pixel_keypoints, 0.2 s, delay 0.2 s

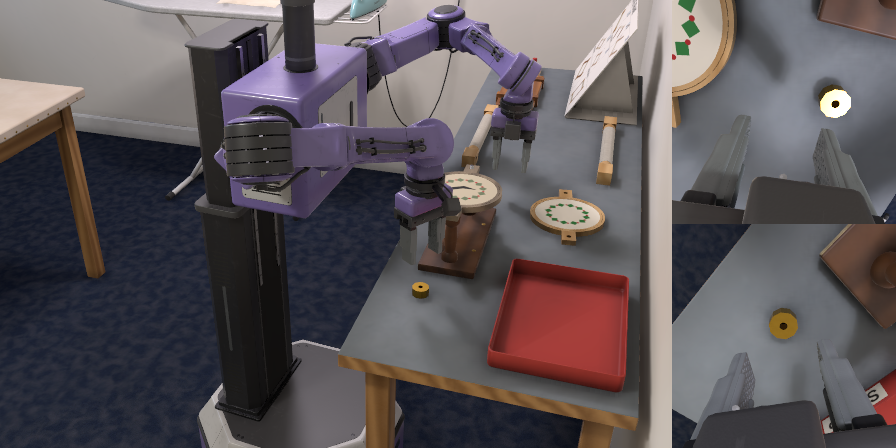R 155 47 1356, 3 87 50, 82 -31 49, 52. L 390 -134 1683, 2 87 50, -95 -13 27, 52. Base. Camera 1598, -2 -87 -50

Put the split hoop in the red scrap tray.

R594394484571490492609482478 L725335498702408497734412498
